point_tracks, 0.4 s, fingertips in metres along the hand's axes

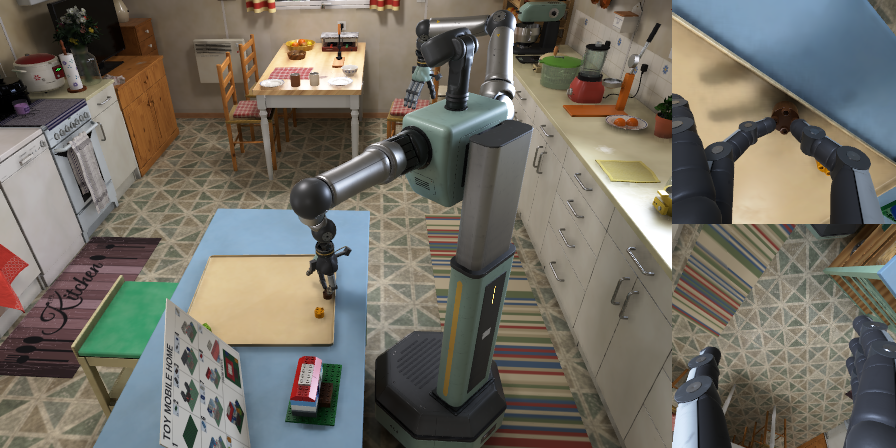R 365 -528 2048, 3 83 56, -76 38 -53, 126, tips 0 -75 145, 23 74 147, 0 74 147, -23 74 147. L -29 212 1601, 3 83 56, 48 48 -73, 14, tips 0 15 144, 23 -95 136, 0 -16 147, -23 -95 136. Base. Camera 1112, -3 -83 -56
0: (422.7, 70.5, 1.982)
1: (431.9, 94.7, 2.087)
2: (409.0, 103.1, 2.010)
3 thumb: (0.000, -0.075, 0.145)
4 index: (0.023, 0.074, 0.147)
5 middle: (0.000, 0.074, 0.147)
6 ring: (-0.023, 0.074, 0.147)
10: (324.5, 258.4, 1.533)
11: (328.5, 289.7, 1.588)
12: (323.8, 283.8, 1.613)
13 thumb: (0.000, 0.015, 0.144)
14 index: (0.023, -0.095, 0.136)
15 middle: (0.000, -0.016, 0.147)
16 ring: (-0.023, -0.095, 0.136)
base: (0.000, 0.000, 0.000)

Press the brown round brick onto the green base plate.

0: (422.7, 70.4, 1.981)
1: (431.9, 94.7, 2.087)
2: (409.0, 103.1, 2.010)
10: (324.3, 256.7, 1.526)
11: (327.4, 287.0, 1.586)
12: (324.5, 283.5, 1.601)
13 thumb: (0.000, 0.005, 0.140)
14 index: (0.023, -0.092, 0.138)
15 middle: (0.000, 0.002, 0.140)
16 ring: (-0.023, -0.092, 0.137)
